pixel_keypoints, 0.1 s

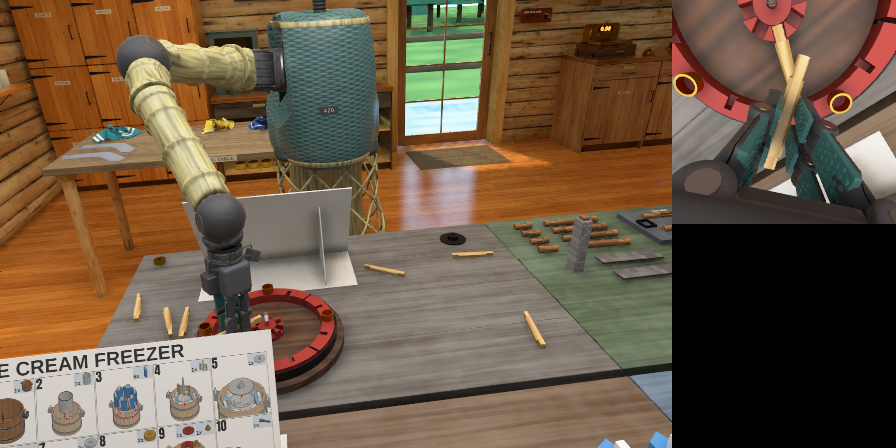R -200 200 942, 2 92 40, 66 29 -69, 15. Base. Camera 696, -5 -90 -43

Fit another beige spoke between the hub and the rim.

R418550544420621540426630544 B500500500
